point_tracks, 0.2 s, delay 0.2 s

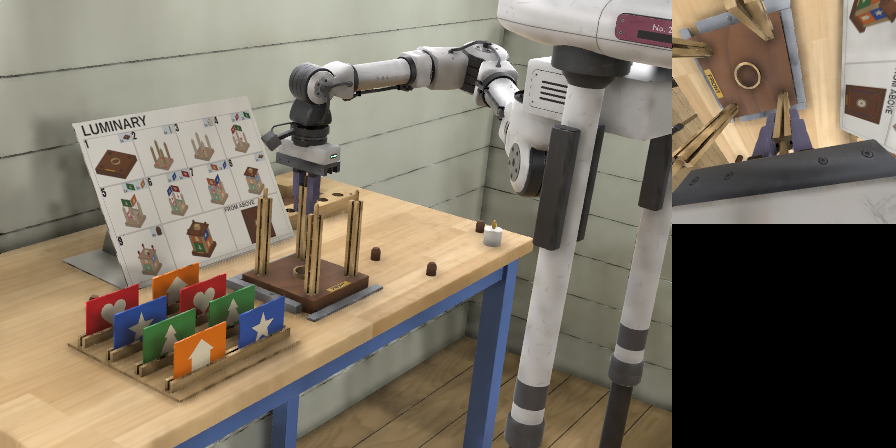R -56 -32 1708, -7 94 34, -79 -26 56, 18. Base. Camera 1509, 7 -94 -33
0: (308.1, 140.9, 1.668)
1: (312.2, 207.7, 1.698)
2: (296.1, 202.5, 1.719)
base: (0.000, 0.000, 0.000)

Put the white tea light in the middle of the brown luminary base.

0: (308.2, 140.9, 1.668)
1: (316.1, 208.9, 1.693)
2: (292.4, 201.3, 1.724)
